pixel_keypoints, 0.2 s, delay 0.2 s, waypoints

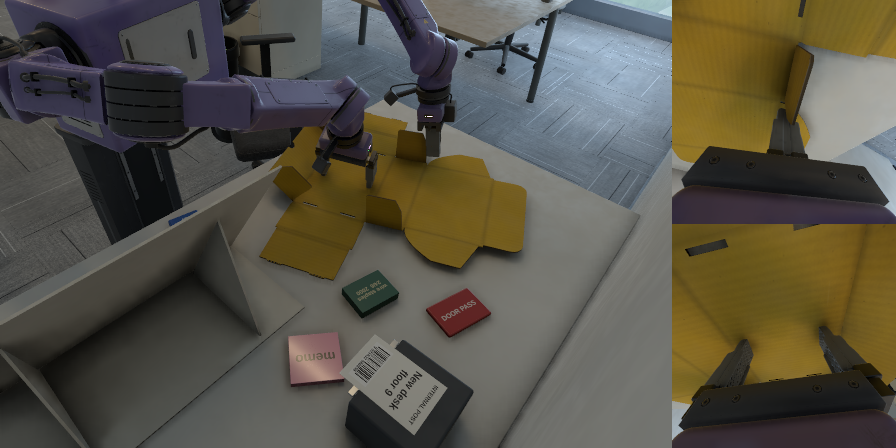R 25 -108 940, 5 49 87, -94 -28 21, 93. L 218 -165 974, 14 76 63, 35 -64 69, 0. Base. Camera 596, 5 -71 -70

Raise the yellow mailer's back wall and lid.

R508375509536440507484420508 L585282477585357481582364481 B501500500
